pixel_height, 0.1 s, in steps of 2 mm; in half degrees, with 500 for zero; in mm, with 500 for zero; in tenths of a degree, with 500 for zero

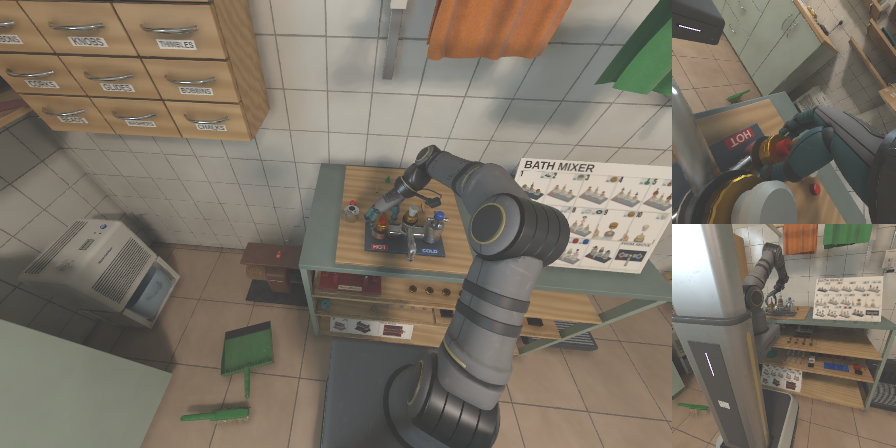R 135 555 460, 0 100 0, -98 0 -22, 48, tips 12 8 105, 18 69 105, 3 69 105. Base. Camera 1405, 0 77 63, 100 0 0

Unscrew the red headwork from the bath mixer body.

R381221426500565500501t500500500i500500500m500500500 B500500500
